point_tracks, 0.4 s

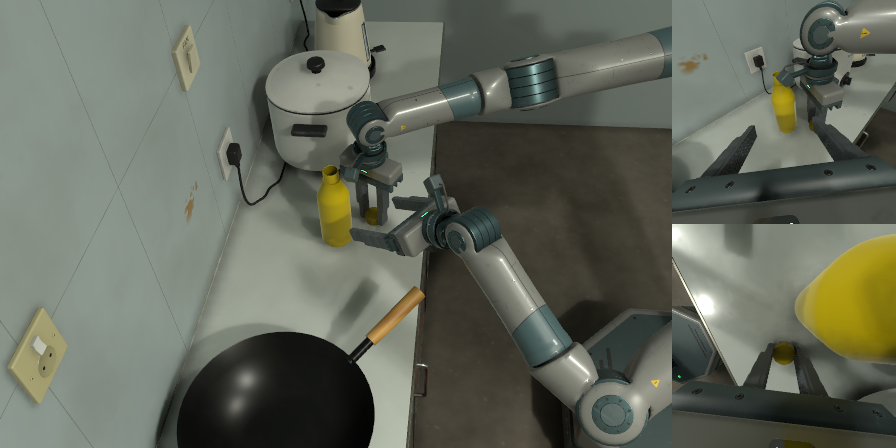R 84 -21 1563, 8 68 73, -81 -38 44, 37. L 81 -11 1357, -55 -10 83, 73 -54 42, 104. Camera 1150, -8 -68 -73
0: (370.2, 174.3, 1.475)
1: (383.4, 218.4, 1.550)
2: (362.1, 208.8, 1.575)
10: (417.2, 223.6, 1.257)
11: (399.5, 200.7, 1.383)
12: (354.0, 234.9, 1.331)

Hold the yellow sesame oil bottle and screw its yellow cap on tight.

0: (370.3, 170.2, 1.466)
1: (381.4, 213.7, 1.544)
2: (364.3, 206.0, 1.564)
10: (417.1, 223.6, 1.257)
11: (399.4, 200.8, 1.383)
12: (353.9, 235.0, 1.331)
